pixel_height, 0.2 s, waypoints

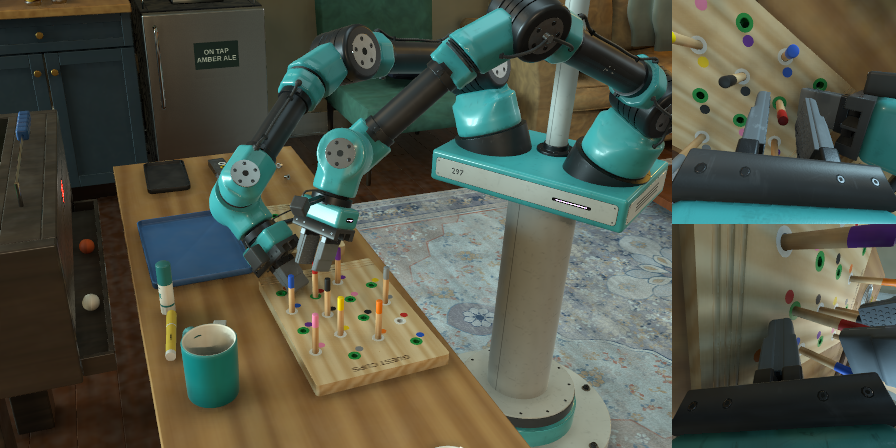R -67 674 1093, 60 64 -48, 50 -77 -40, 0. L -36 615 1071, -28 91 -32, -75 0 66, 28. Camera 709, 0 45 89, 100 0 0

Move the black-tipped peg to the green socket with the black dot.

R296285030500500501501 L319248118500498500500
